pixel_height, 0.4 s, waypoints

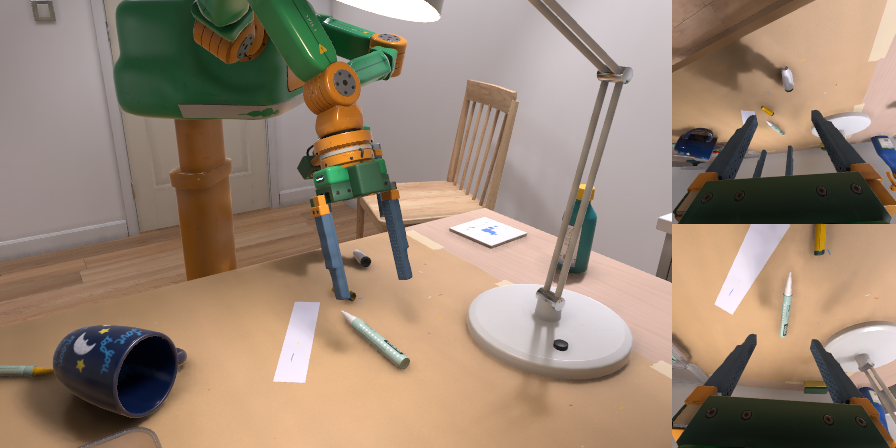R 43 293 551, 21 91 -35, 85 0 53, 80. L 30 291 774, 13 80 -59, 97 1 23, 80. Camera 381, 0 37 93, 100 0 0

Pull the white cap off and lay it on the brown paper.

R373274094500500501501 L355207096500500500500
